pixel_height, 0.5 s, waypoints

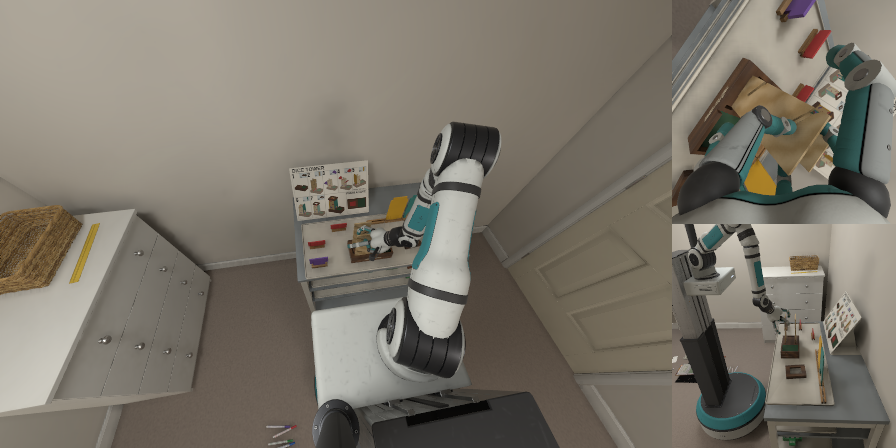R 127 868 508, -54 77 33, 6 -36 93, 57, tips 0 11 132, 76 -25 146, 28 40 147, -29 40 147, -76 -25 147. Base. Camera 1050, 0 82 58, 100 0 0

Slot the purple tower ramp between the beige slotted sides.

R364242186500500500505t500500500i500500500m503503500r498502500l500500500 B500500500
